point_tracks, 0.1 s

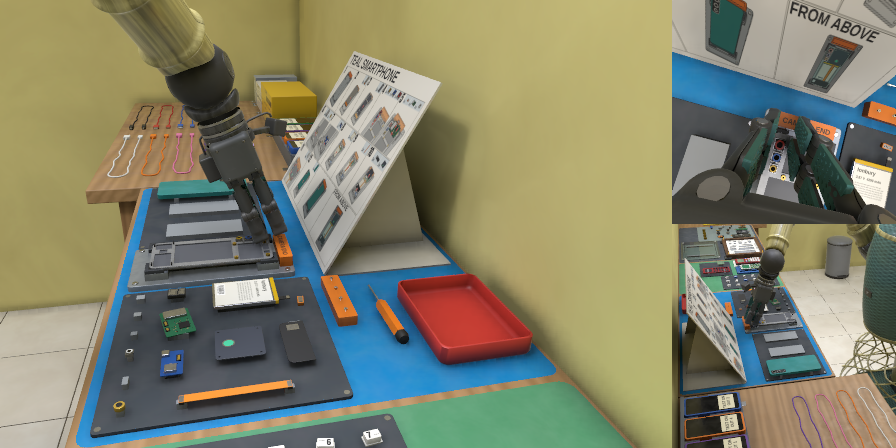R -105 -2 800, 31 84 45, 23 39 -89, 22. Camera 359, 2 -92 -39
0: (233.1, 149.9, 0.746)
1: (263.4, 216.3, 0.819)
2: (266.7, 227.1, 0.782)

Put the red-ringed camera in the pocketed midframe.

0: (233.2, 150.7, 0.747)
1: (263.3, 216.3, 0.822)
2: (267.1, 228.7, 0.779)
